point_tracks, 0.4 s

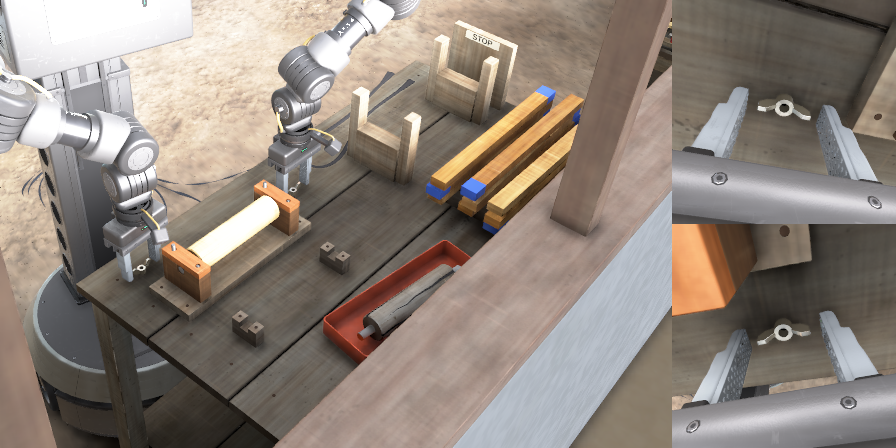R -360 74 1587, -6 74 67, -59 52 -62, 58. L -88 -79 1779, -6 74 67, -63 50 -60, 58. Base. Camera 1164, 6 -74 -67
0: (133.5, 214.6, 1.507)
1: (154.9, 251.5, 1.612)
2: (124.3, 274.6, 1.563)
10: (294.1, 138.0, 1.698)
11: (280.1, 193.6, 1.755)
12: (304.6, 176.0, 1.802)
base: (0.000, 0.000, 0.000)

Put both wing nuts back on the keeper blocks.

0: (133.4, 215.2, 1.509)
1: (154.9, 252.1, 1.614)
2: (124.4, 275.2, 1.566)
10: (294.1, 138.7, 1.700)
11: (280.2, 194.4, 1.757)
12: (304.7, 176.8, 1.804)
